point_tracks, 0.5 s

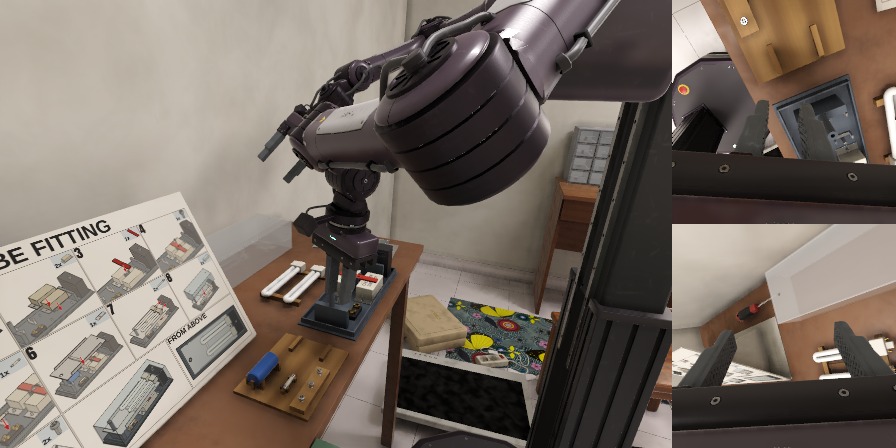R -139 -134 891, -67 74 1, 46 41 79, 90. L 3 116 648, -10 92 38, -63 -36 69, 27. Base. Camera 454, 2 -94 -35
0: (309.8, 128.1, 0.890)
1: (261.5, 153.3, 0.847)
2: (288.7, 177.8, 0.934)
10: (344.8, 226.3, 0.603)
11: (328.5, 284.1, 0.664)
12: (345.8, 297.3, 0.632)
base: (0.000, 0.000, 0.000)

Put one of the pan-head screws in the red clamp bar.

0: (310.1, 127.9, 0.890)
1: (261.7, 153.0, 0.848)
2: (288.9, 177.5, 0.934)
10: (323.9, 257.8, 0.550)
11: (309.3, 321.8, 0.604)
12: (334.8, 331.8, 0.583)
